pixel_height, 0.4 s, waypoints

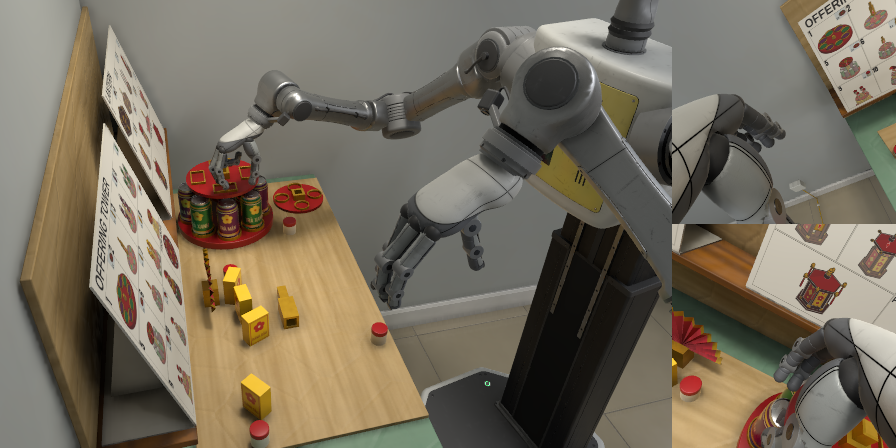R -204 743 1191, 4 98 -18, -97 -1 -26, 46, tips 13 19 134, 26 82 135, 7 82 135, -11 44 71. L 123 433 515, 0 100 0, 90 0 43, 104, tips 9 10 133, 25 -112 135, 7 -113 135, -11 -113 131. Base. Camera 948, 2 59 81, 100 -4 0

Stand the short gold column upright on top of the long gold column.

R262232145474498493500i500500500r500499499 L429269515500500500500 B500500500
